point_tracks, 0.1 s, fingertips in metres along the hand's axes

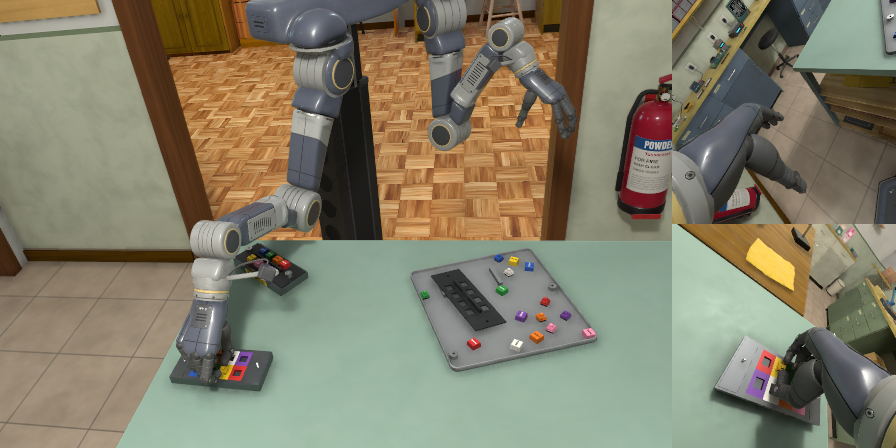R -203 263 1019, 11 83 55, -28 55 -78, 4, tips 18 32 104, 18 60 106, 7 43 70, -10 40 63, -21 39 57. L 494 -230 1381, 12 82 56, -72 -31 62, 96, tips 15 12 123, 21 -106 124, 4 -106 125, -13 -107 122, -28 -104 102. Base. Camera 775, -12 -82 -55
0: (204.2, 321.8, 0.953)
1: (223.1, 366.5, 1.029)
2: (217.0, 377.0, 1.010)
3 thumb: (0.018, 0.032, 0.104)
4 index: (0.018, 0.060, 0.106)
5 middle: (0.007, 0.043, 0.070)
6 ring: (-0.010, 0.040, 0.063)
7 little: (-0.021, 0.039, 0.057)
10: (545.1, 78.9, 1.314)
11: (518.9, 122.1, 1.417)
12: (564.6, 132.2, 1.345)
13 thumb: (0.015, 0.012, 0.123)
14 index: (0.021, -0.106, 0.124)
15 middle: (0.004, -0.106, 0.125)
16 ring: (-0.013, -0.107, 0.122)
17 little: (-0.028, -0.104, 0.102)
base: (0.000, 0.000, 0.000)

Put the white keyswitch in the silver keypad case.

0: (208.3, 310.1, 0.944)
1: (227.5, 355.1, 1.021)
2: (220.5, 367.5, 0.999)
3 thumb: (0.017, 0.030, 0.106)
4 index: (0.018, 0.064, 0.108)
5 middle: (0.007, 0.043, 0.074)
6 ring: (-0.010, 0.040, 0.065)
7 little: (-0.021, 0.039, 0.059)
10: (545.1, 78.9, 1.314)
11: (518.8, 122.1, 1.417)
12: (564.6, 132.2, 1.345)
